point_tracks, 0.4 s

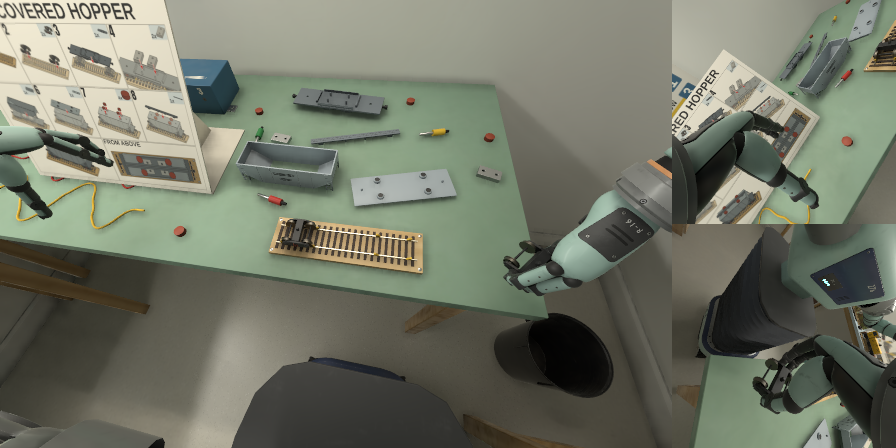R 250 53 310, 7 29 95, -78 61 -13, 41, tips 13 11 104, 18 64 105, 3 65 105. L -369 -56 350, 6 49 87, -42 80 -42, 81, tips 13 10 103, 18 -89 104, 3 -90 105. Base. Camera 1198, -6 -49 -87
0: (641.2, 245.6, 0.196)
1: (550.6, 249.9, 0.314)
2: (518.1, 280.7, 0.306)
3: (0.013, 0.011, 0.104)
4: (0.018, 0.064, 0.105)
5: (0.003, 0.065, 0.105)
10: (-43.7, 107.5, 0.246)
11: (41.4, 211.3, 0.329)
12: (103.1, 158.8, 0.372)
13: (0.013, 0.010, 0.103)
14: (0.018, -0.089, 0.104)
15: (0.003, -0.090, 0.105)
base: (0.000, 0.000, 0.000)

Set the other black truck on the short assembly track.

0: (617.4, 225.6, 0.198)
1: (538.2, 246.4, 0.313)
2: (509.5, 265.5, 0.308)
3: (0.014, 0.032, 0.100)
4: (0.017, 0.050, 0.102)
5: (0.004, 0.057, 0.103)
10: (-43.8, 107.4, 0.246)
11: (41.3, 211.2, 0.329)
12: (103.0, 158.7, 0.372)
